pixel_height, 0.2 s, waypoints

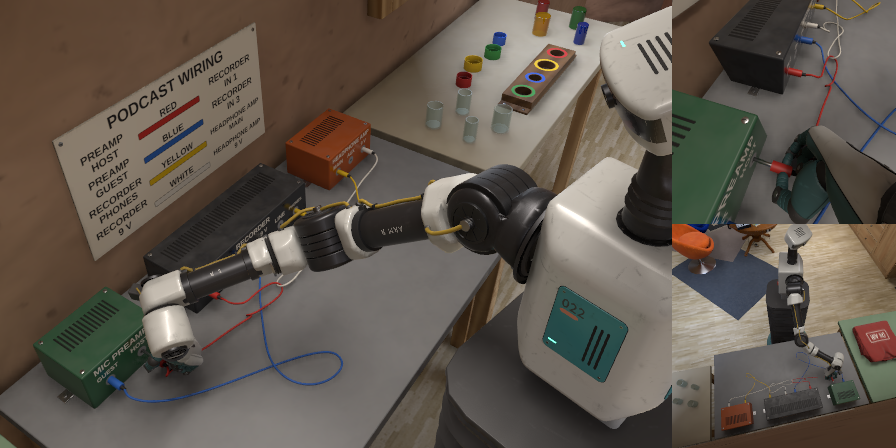R -346 1075 771, -58 81 -5, 53 43 73, 3, tips 18 34 106, 18 58 108, 7 45 62, -10 43 56, -22 42 51. Base. Camera 1106, 0 67 74, 100 0 0

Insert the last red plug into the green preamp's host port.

R156363031500500500497t501509496i502491495m500500500r500500500l500500500 B500500500
